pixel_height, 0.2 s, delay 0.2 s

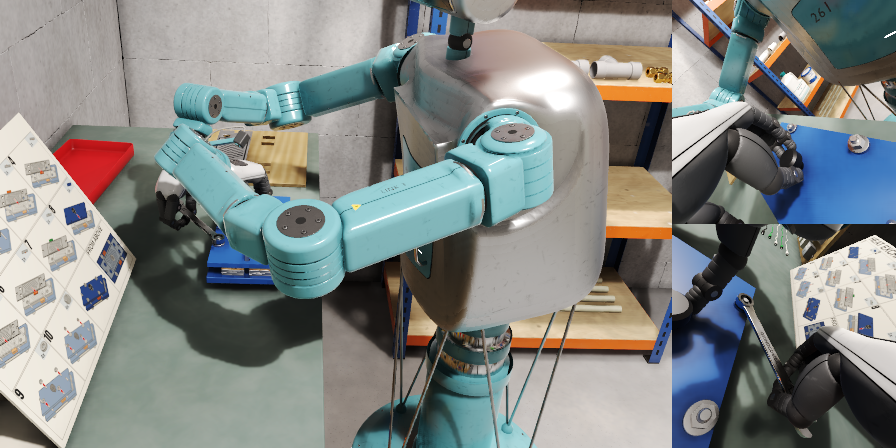R -247 596 1033, 0 100 0, -37 0 -93, 0, tips 20 37 106, 20 48 107, 7 45 62. L -117 558 1021, 11 97 22, -45 24 -86, 21, tips 15 -26 124, 25 -62 125, 6 -63 125. Base. Camera 635, 2 49 87, 100 -5 0

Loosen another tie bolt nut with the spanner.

R165233041500470500501t498504499i500500500m500500499 L255217070501501498485t505459482i497516494m499519491 B500500500
